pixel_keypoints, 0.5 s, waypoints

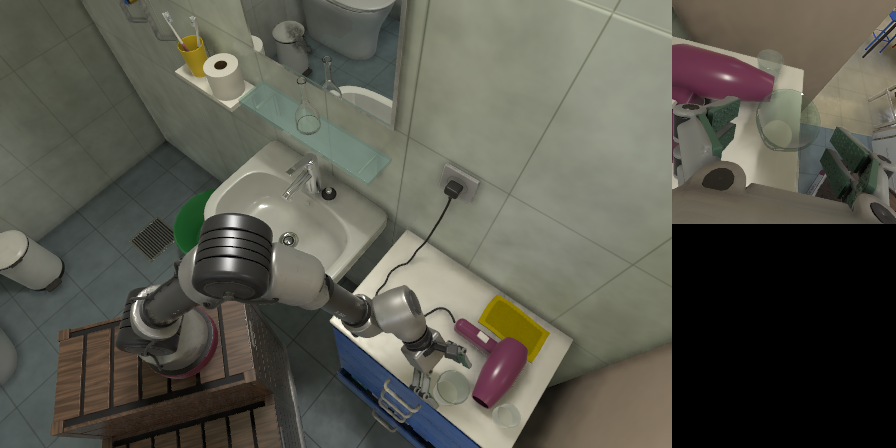R 254 362 955, 51 77 39, -71 63 -31, 108. Camera 1112, -5 -49 -87

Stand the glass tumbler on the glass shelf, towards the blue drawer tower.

R590696522629714520596776521
